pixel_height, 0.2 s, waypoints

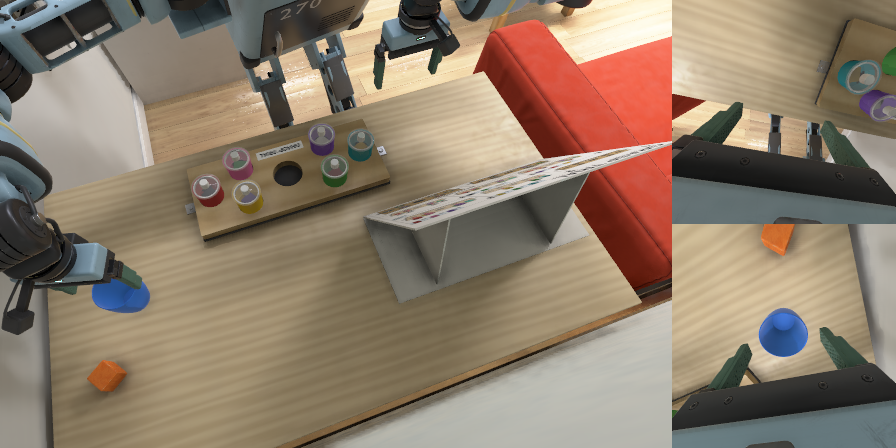R -389 617 172, 0 100 1, -100 0 -8, 96. L 137 591 603, 0 100 1, -94 0 -33, 110. Base. Camera 732, -1 91 41, 100 1 0

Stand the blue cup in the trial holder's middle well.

R103284111500500500500 L405073141
